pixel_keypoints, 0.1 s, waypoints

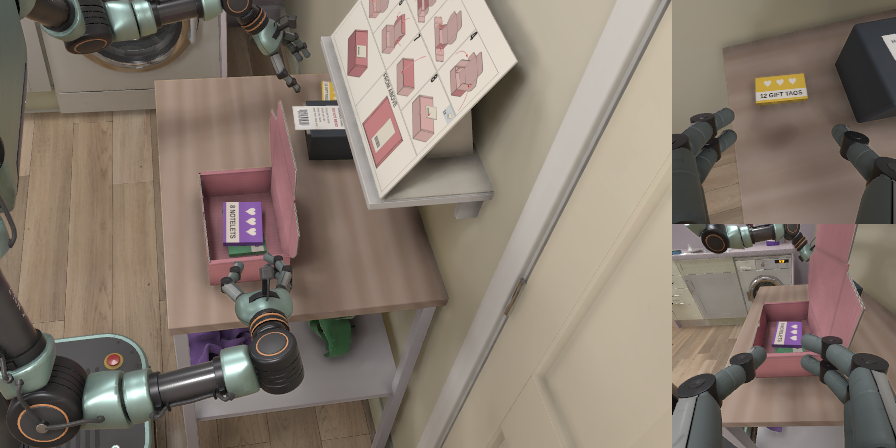R -137 73 1242, -23 -53 82, 97 -9 21, 33, tips 0 -26 146, 12 24 147, -12 24 147. L -88 -362 1728, 56 54 63, -10 80 -59, 93, tips 0 56 146, 12 -55 146, -12 -54 146. Base. Camera 1967, 10 -64 -76

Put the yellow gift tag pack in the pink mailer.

R429629500404565500432560499t500500500i500500500m500500500 L455220505484298506488246507t500501500i500500500m500500500 B499501500
